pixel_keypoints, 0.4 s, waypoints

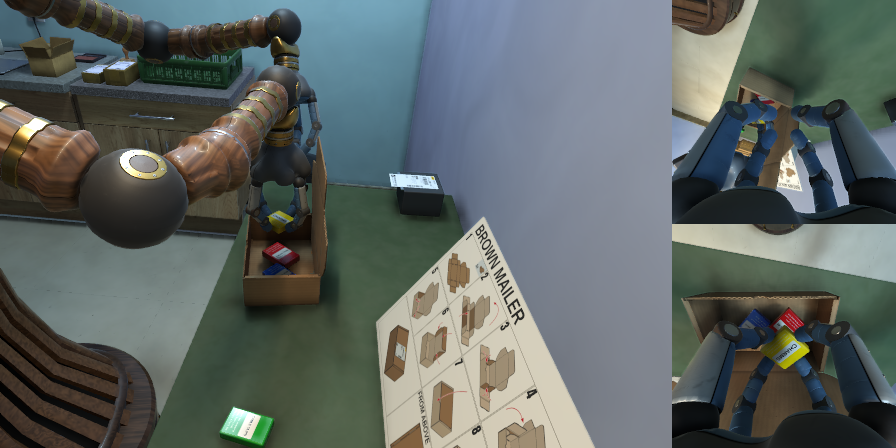R -125 -13 978, -7 84 54, 63 -38 67, 49, tips 0 -32 179, 34 0 178, 0 36 179, -34 0 179. L -107 -183 1086, 5 99 10, 19 -11 98, 36, tips 0 28 179, 27 0 179, 0 -28 179, -28 0 179. Base. Camera 1453, 6 -83 -55

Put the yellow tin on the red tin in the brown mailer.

R442415501433496507451482496t500510496i486500494m500484493r515500494 L463303508472378485463372495i500500501m500500500r500500500 B500500500
